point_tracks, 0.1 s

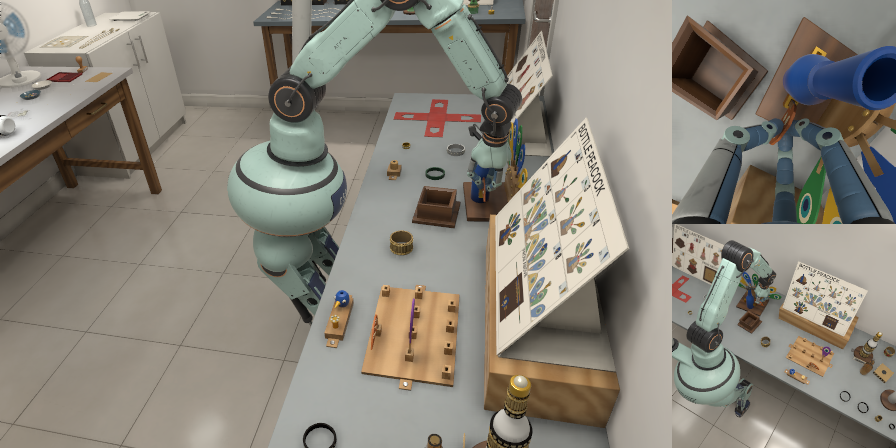R 392 -104 1387, 6 66 74, 99 6 -14, 0, tips 0 -9 147, 6 5 146, -5 5 146. Base. Camera 1650, -8 -80 -59
0: (491.5, 148.2, 1.297)
1: (480.3, 183.2, 1.388)
2: (488.2, 183.6, 1.385)
3: (0.000, -0.009, 0.147)
4: (0.006, 0.005, 0.146)
5: (-0.005, 0.005, 0.146)
base: (0.000, 0.000, 0.000)

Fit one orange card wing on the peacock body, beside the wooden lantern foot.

0: (491.4, 148.4, 1.298)
1: (479.4, 183.4, 1.389)
2: (488.8, 183.8, 1.386)
3: (0.000, -0.012, 0.147)
4: (0.009, 0.006, 0.146)
5: (-0.008, 0.006, 0.146)
